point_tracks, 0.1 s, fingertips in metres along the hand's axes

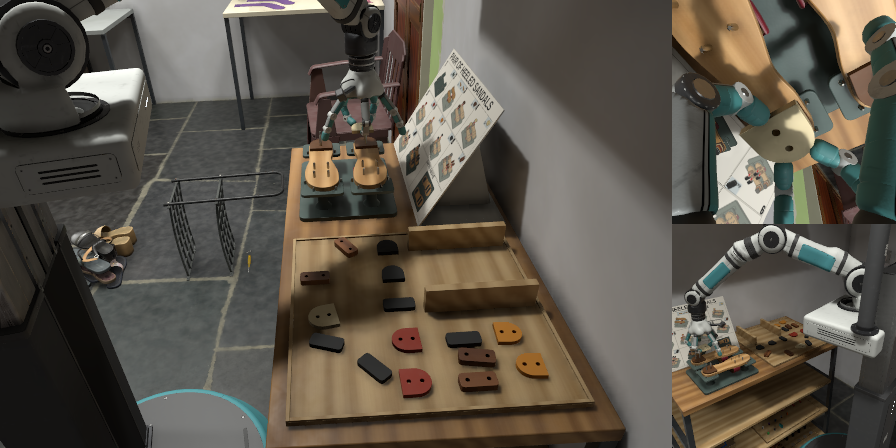R 64 -232 1242, 4 83 56, -10 -55 83, 46, tips 0 -32 133, 93 -30 143, 19 25 133, -18 25 133, -93 -30 143. Base. Camera 1442, -4 -83 -56
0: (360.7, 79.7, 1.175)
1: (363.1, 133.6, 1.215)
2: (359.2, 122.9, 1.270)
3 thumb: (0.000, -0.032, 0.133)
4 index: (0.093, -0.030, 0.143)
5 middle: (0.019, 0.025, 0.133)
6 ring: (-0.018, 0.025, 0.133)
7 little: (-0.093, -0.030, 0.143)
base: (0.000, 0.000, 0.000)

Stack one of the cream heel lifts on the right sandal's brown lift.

0: (363.3, 79.5, 1.199)
1: (365.3, 131.1, 1.246)
2: (362.2, 122.9, 1.288)
3 thumb: (0.000, -0.029, 0.132)
5 middle: (0.017, 0.022, 0.132)
6 ring: (-0.017, 0.022, 0.133)
7 little: (-0.094, -0.030, 0.143)
